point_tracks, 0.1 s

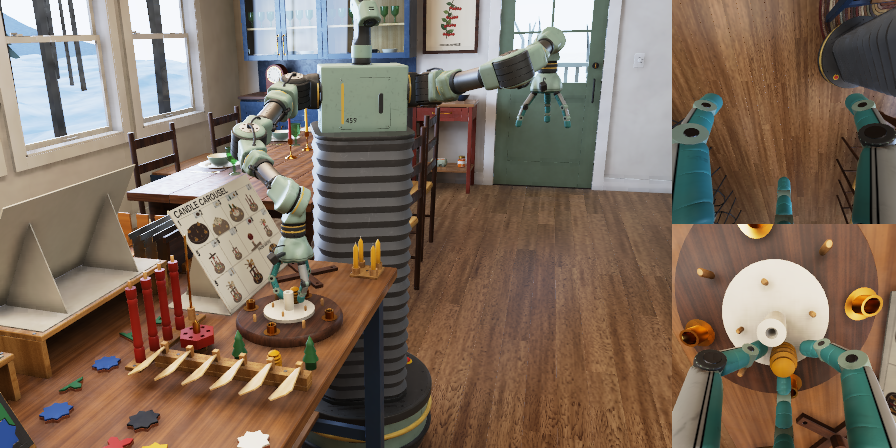R -102 172 1509, 1 97 25, -51 -21 83, 43, tips 0 -30 146, 25 14 146, -25 15 147. L 652 -320 1906, 4 96 28, -99 6 -8, 142, tips 0 82 147, 71 -41 147, -71 -41 147. Base. Camera 672, -3 -95 -30
0: (292.7, 245.7, 1.479)
1: (299.8, 296.1, 1.482)
2: (288.2, 288.5, 1.535)
3: (0.000, -0.030, 0.146)
4: (0.025, 0.014, 0.146)
5: (-0.025, 0.015, 0.147)
10: (545.7, 81.5, 1.872)
11: (518.2, 122.0, 1.899)
12: (568.3, 119.5, 1.912)
13: (0.000, 0.082, 0.147)
14: (0.071, -0.041, 0.147)
15: (-0.071, -0.041, 0.147)
base: (0.000, 0.000, 0.000)

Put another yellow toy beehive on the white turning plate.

0: (292.4, 244.5, 1.477)
1: (299.6, 295.1, 1.480)
2: (287.8, 287.3, 1.533)
4: (0.026, 0.015, 0.146)
5: (-0.026, 0.015, 0.147)
10: (545.8, 81.5, 1.872)
11: (518.2, 122.0, 1.899)
12: (568.3, 119.5, 1.912)
